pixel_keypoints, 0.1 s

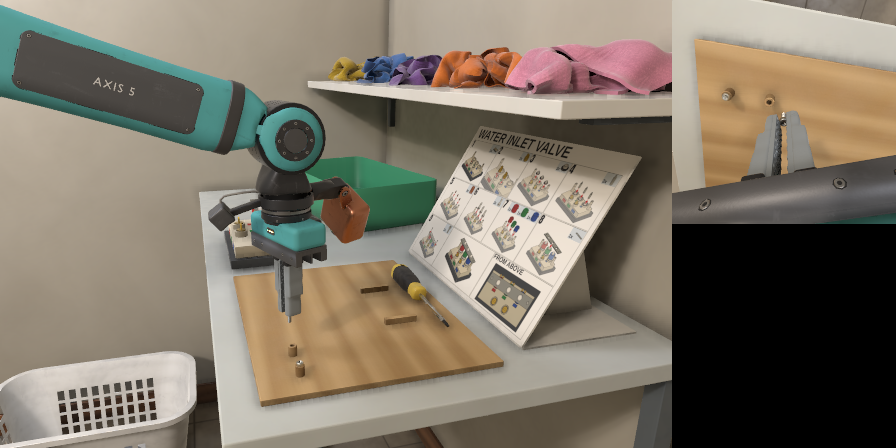R -63 107 701, 0 96 28, -61 -22 76, 7. Camera 376, -1 -96 -28

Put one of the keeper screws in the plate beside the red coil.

R445452578451576578444569570
